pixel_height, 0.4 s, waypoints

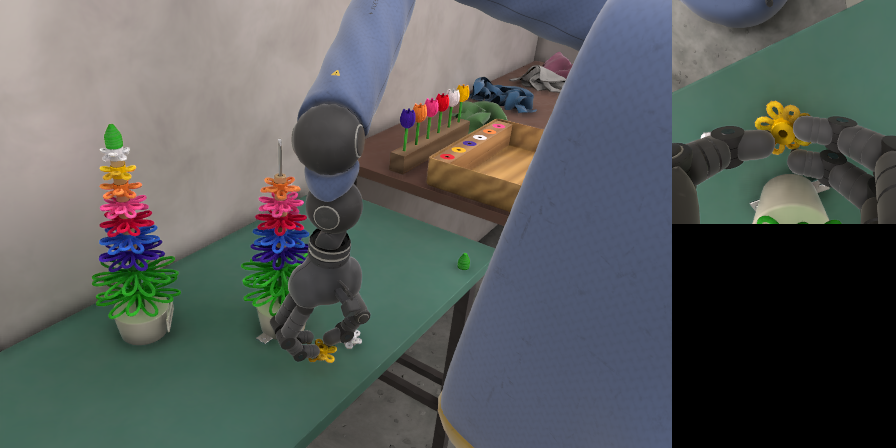R -9 628 725, -7 100 7, -91 -3 -42, 12, tips 0 -19 158, 15 17 160, -15 14 159. Camera 674, 1 49 87, 100 -3 0

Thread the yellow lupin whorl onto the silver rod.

R319299136500475500488t500503499i500496499m500499500
